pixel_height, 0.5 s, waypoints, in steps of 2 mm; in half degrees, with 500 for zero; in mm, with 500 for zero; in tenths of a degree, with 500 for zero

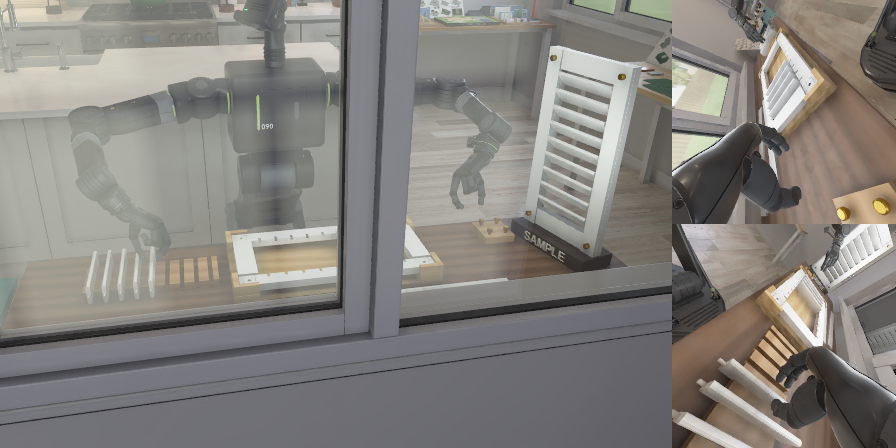R -457 797 1419, 4 98 -20, 98 0 22, 23, tips 15 28 124, 24 66 125, 6 66 125, -10 40 66, -21 39 60. L 383 746 1639, 16 91 -39, 92 0 39, 53, tips 15 -13 124, 24 -81 126, 6 -81 125, -10 -40 66, -22 -39 59. Base. Camera 1653, 1 45 89, 100 -1 0

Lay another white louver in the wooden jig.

R151260418500500500493t500504500i500496500m500496500r500500500l500500500 L469201453500500500501t500500500i500500500m500500500r500501499l501500500 B500500500
